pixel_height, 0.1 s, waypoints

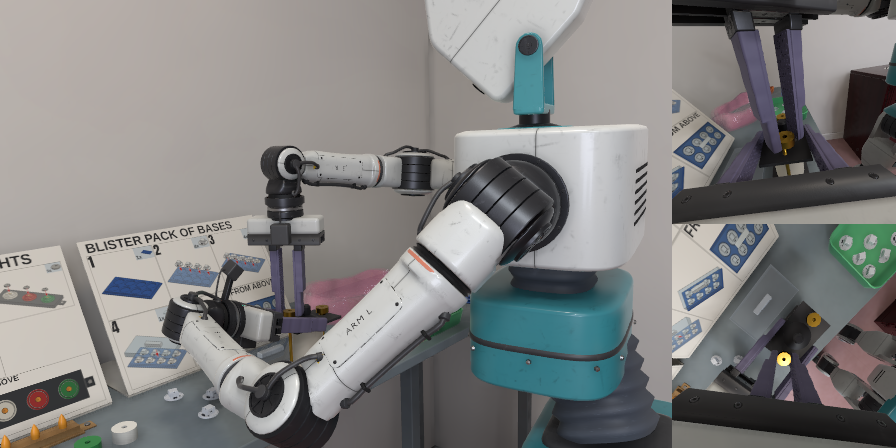R -95 298 995, -1 100 0, 98 1 -18, 24. L -72 332 1026, 65 26 72, 74 0 -67, 72. Base. Camera 439, -1 15 99, 100 4 0

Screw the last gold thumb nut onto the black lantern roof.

R289307141501446500486 L303319107500500500490 B500500500
